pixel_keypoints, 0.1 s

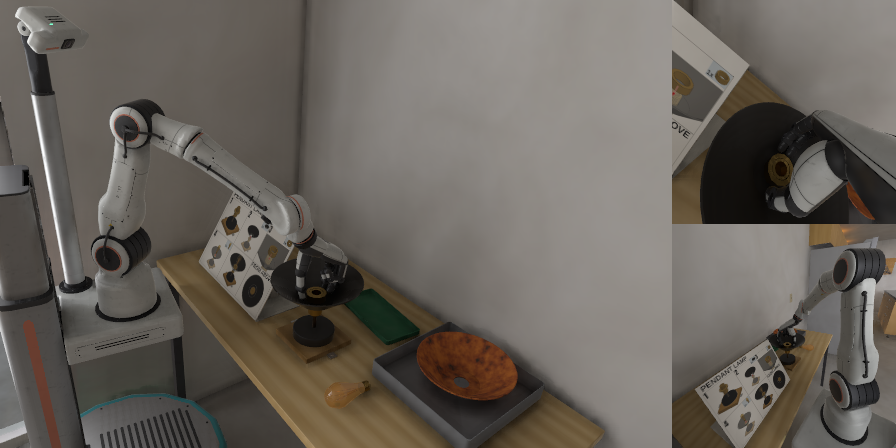R -56 183 1351, -11 92 38, 73 -18 66, 66, tips 21 23 177, 34 110 178, 9 111 178, -14 57 94, -30 56 84. Camera 905, 8 -91 -42

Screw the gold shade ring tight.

R483538500472605496485588503t500500500i500500500m500500500r500500500l500500500
